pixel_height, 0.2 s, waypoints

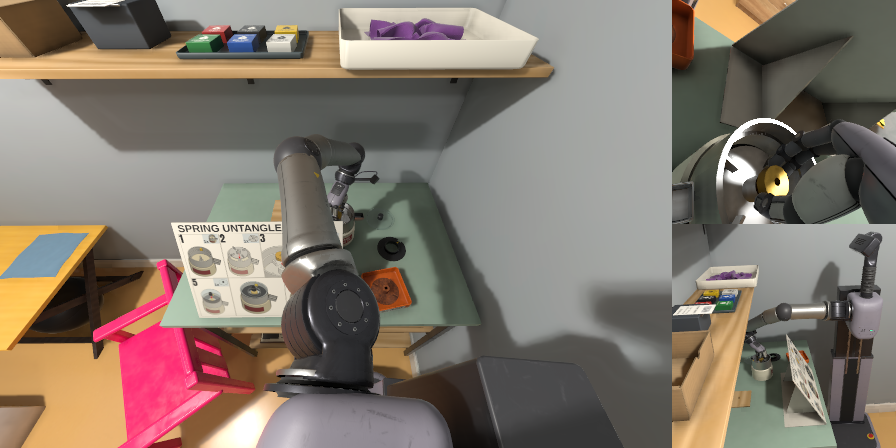R 6 577 496, 1 100 0, -59 0 -81, 22, tips 11 22 104, 20 56 105, 6 57 105, -8 35 47. Base. Head -86 52. Camera 693, 0 79 62, 100 0 0

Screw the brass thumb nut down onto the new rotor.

R337213117500574500485t501512497i499496499m499494498r500501499 B500500500
